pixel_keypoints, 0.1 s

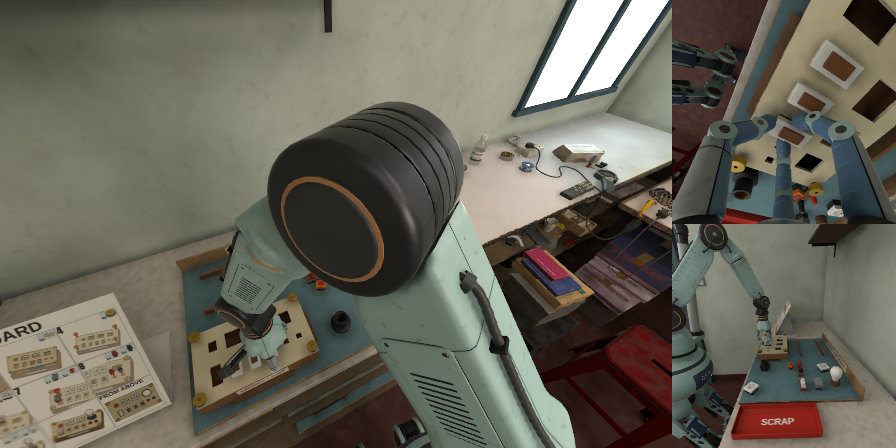R -152 301 621, 0 70 72, -43 -65 63, 22, tips 0 -19 146, 17 9 146, -17 9 145. Base. Camera 732, 0 -71 -70

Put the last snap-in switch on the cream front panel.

R425659504436697511434681496t500511495i482493491m517492491 B500500500
